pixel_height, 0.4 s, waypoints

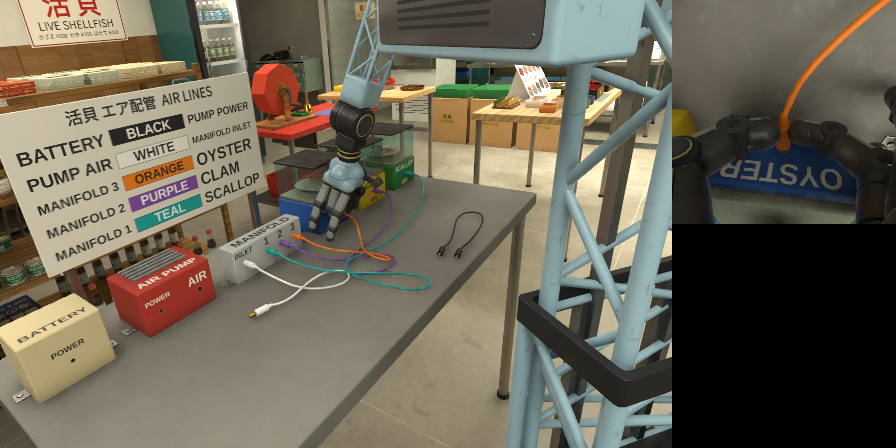R -18 473 1121, -14 96 23, -63 9 -77, 5, tips 0 -15 158, 30 95 176, 0 13 162, -30 94 176. Base. Camera 517, -3 41 91, 100 8 0

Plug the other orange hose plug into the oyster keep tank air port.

R339211048503500499495t500520485i500500500m500467474r500500500 B500500500
